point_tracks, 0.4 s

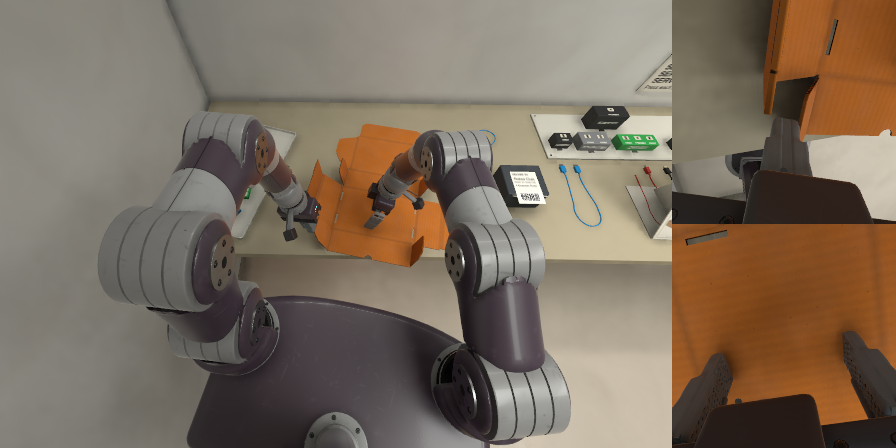R 111 -40 946, -25 41 87, 22 -85 47, 94. L -67 8 863, 25 46 85, 94 8 -32, 0. Base. Camera 827, 0 -48 -88
0: (387.6, 189.7, 0.841)
1: (368.4, 225.9, 0.919)
2: (374.8, 194.5, 0.973)
10: (294.8, 203.8, 0.761)
11: (313.9, 226.2, 0.860)
12: (307.3, 225.6, 0.867)
base: (0.000, 0.000, 0.000)

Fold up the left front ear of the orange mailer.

0: (387.1, 191.4, 0.847)
1: (368.1, 227.1, 0.925)
2: (374.4, 195.8, 0.978)
10: (317.7, 205.0, 0.774)
11: (336.5, 229.7, 0.865)
12: (329.8, 229.5, 0.873)
